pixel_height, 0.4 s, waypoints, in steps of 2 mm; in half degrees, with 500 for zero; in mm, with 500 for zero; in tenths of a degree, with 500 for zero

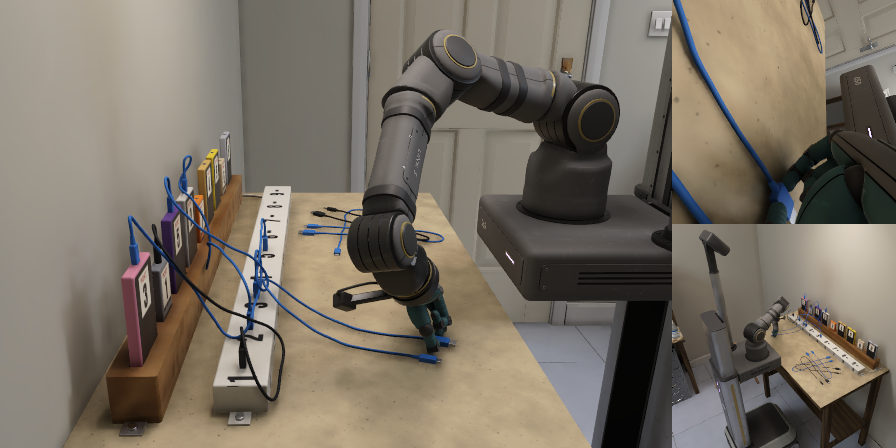R 144 425 738, 35 93 -11, 35 -2 94, 5, tips 14 27 89, 15 52 90, 6 37 54. Base. Camera 1243, 0 33 95, 100 -1 0

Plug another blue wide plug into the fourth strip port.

R439341411500500501495t501506498i501493498m500501498 B500500500
